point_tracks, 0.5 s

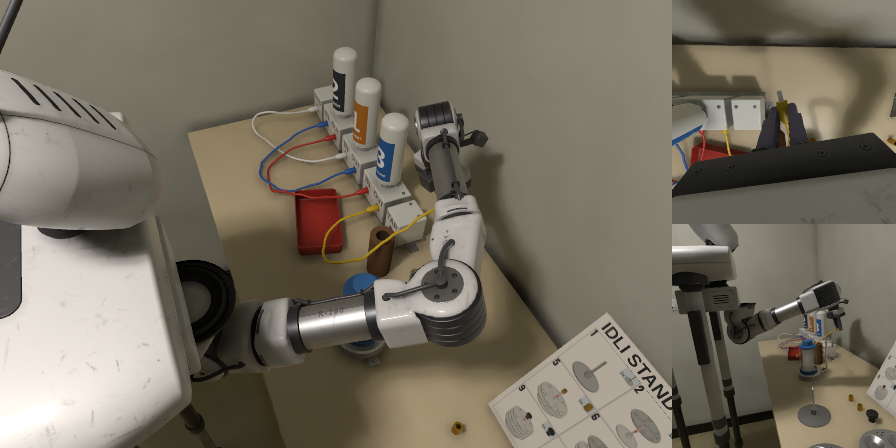R 231 -51 1041, 25 57 79, 57 57 -59, 12. Base. Camera 968, 2 -64 -77
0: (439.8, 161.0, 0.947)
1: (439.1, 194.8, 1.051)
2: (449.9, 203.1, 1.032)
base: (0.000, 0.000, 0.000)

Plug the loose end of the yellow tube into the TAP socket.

0: (374.6, 147.7, 0.987)
1: (385.8, 186.8, 1.079)
2: (391.2, 191.2, 1.065)
